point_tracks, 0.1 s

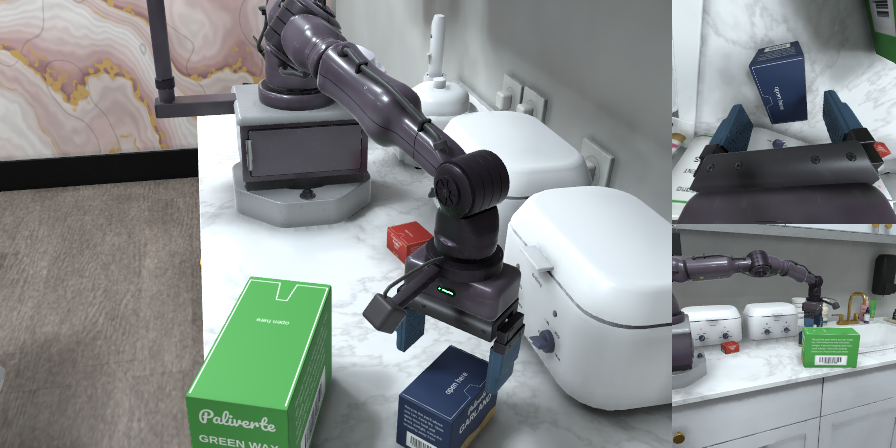R 115 125 672, 0 88 48, -78 -30 55, 88. Camera 535, 0 -88 -48
0: (463.6, 245.2, 0.615)
1: (503.3, 374.1, 0.643)
2: (406.2, 329.7, 0.702)

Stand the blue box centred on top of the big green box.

0: (463.9, 248.0, 0.616)
1: (503.3, 376.9, 0.644)
2: (406.4, 332.4, 0.703)
